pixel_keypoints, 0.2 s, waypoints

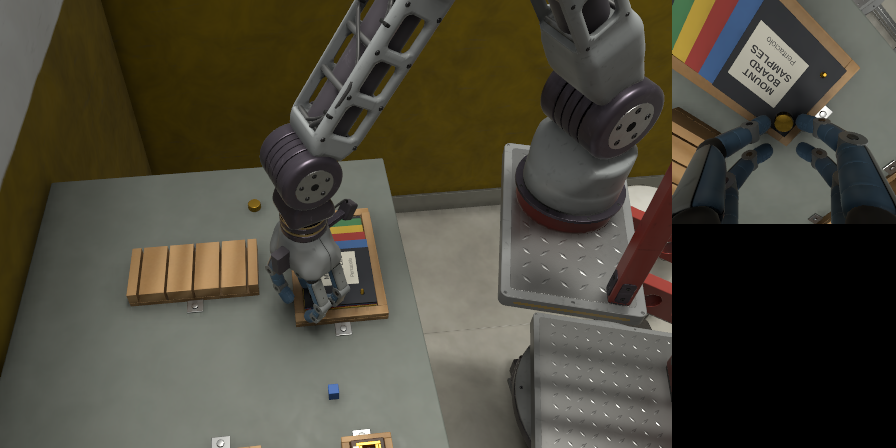R -40 103 922, 0 67 74, 72 51 -47, 27, tips 18 -22 146, 18 21 147, -18 22 147, -18 -21 146. Base. Camera 1660, 0 -67 -74

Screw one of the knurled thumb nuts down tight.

R474528497460605490494615504t500499500i500501500m500500500r500500500 B500500500
